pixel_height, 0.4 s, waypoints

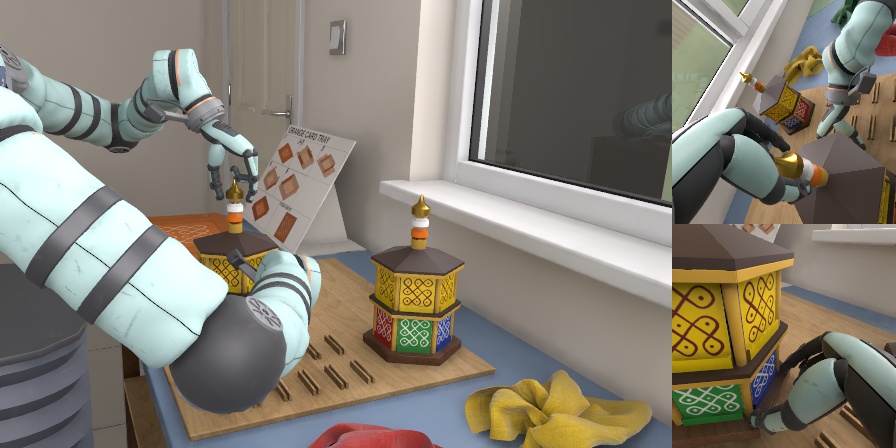R -99 382 868, -54 74 40, 58 -1 81, 34, tips 15 7 105, 14 70 105, 5 36 61. L -150 188 906, 0 100 0, -98 0 21, 22, tips 13 -15 105, 13 -63 106, 5 -36 62. Base. Camera 415, 1 25 97, 100 -3 0

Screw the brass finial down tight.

R263323028499500500501t497501500i499501500m500500500 L235193227499413500501t500500500i500500500m500500500
